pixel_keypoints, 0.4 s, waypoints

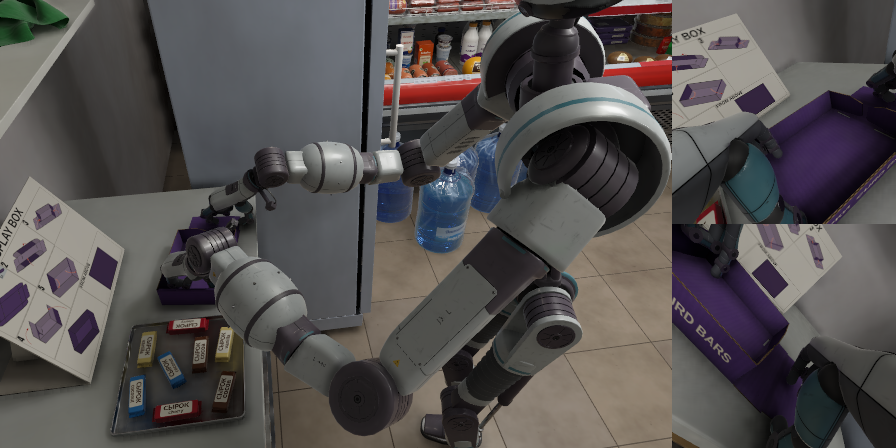R -313 -6 1463, -15 57 81, -99 -1 -17, 33, tips 25 21 137, 24 94 139, 9 54 93. L -353 157 1254, 6 62 78, 97 15 -19, 58, tips 23 -4 153, 21 -110 155, 9 -54 93. Base. Camera 948, -1 -76 -65

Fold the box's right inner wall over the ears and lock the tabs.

R386465496398495500384492506t498502499i500500500m500500500 L345557507370600507348594505t494493500i501503500m500500500 B500500500
